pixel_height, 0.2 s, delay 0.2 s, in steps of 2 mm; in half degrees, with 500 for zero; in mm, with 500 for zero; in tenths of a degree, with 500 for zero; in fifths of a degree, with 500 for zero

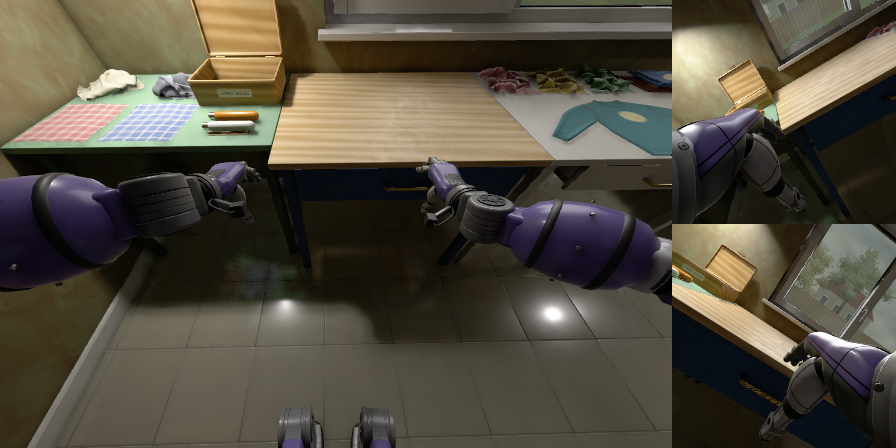R 230 415 435, -6 85 52, -2 -53 85, 96, tips 15 -10 123, 21 101 126, 4 104 125, -12 104 122. L -187 364 349, 10 95 29, 3 29 -96, 90, tips 15 6 124, 21 -99 125, 4 -99 125, -12 -99 122. Base. Head 0 53. Camera 1216, 0 79 61, 100 0 0

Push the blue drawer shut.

R429190420480495503500t500500500i500503499m500500500r500501500 L251198426500500500501t500500500i500501500m500500500r500500500
